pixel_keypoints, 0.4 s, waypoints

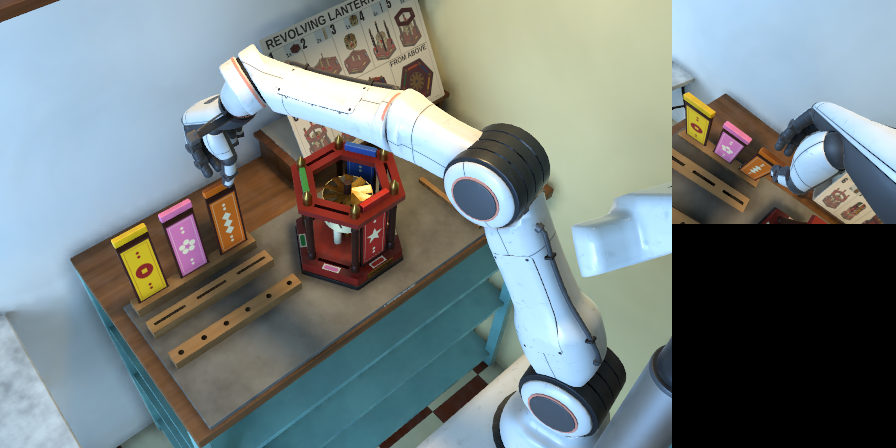R -219 -98 1261, 5 69 73, -68 -51 53, 27, tips 21 42 176, 33 90 178, 9 91 178, -14 57 93, -30 55 84. Base. Camera 1129, -2 -66 -75

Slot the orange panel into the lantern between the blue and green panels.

R366347501387433500371412503t500500500i500500500m500500500r500500499l500500500 B500500500
